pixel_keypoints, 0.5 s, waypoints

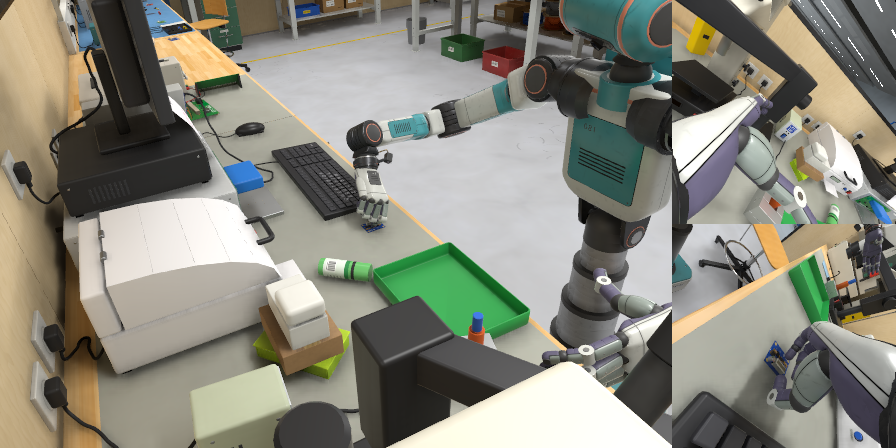R 81 -2 1279, -26 88 39, 43 47 -77, 11, tips 17 26 104, 17 69 105, 7 36 87, -9 31 78, -18 32 70. L 281 108 620, -70 -17 69, 66 -53 54, 93, tips 14 37 105, 21 -131 99, 4 -132 103, -13 -132 99, -32 -124 77. Camera 1567, -9 -83 -55

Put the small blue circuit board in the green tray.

R544438504529499502533506506t501504498i501493497m500498496r500499496l501499497 L838677499t500500499i500500500m500500501r500500500l500500500
